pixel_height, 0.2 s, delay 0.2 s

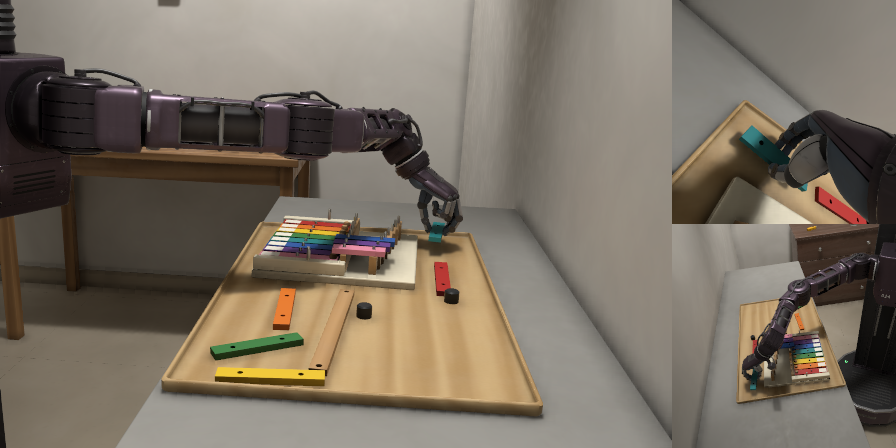R 201 356 1258, 0 100 0, 98 0 -18, 18, tips 13 23 104, 20 54 105, 6 54 105, -8 34 52, -18 33 46. Base. Camera 401, 1 27 96, 100 -4 0

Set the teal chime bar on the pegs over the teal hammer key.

R433202095500481500486t501511497i499495499m499495498r500500498l500500498 B500500500
